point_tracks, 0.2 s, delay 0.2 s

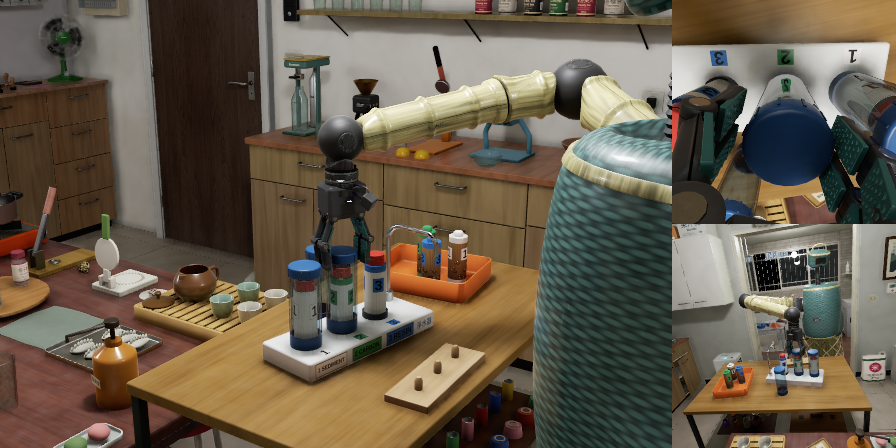R 13 63 1611, 1 96 29, -89 14 -43, 70. Base. Camera 1616, -1 -96 -29
0: (340.9, 195.7, 1.576)
1: (362.2, 252.1, 1.630)
2: (320.7, 259.6, 1.592)
base: (0.000, 0.000, 0.000)

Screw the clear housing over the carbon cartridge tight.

0: (340.5, 195.4, 1.574)
1: (347.4, 248.2, 1.651)
2: (334.9, 263.3, 1.568)
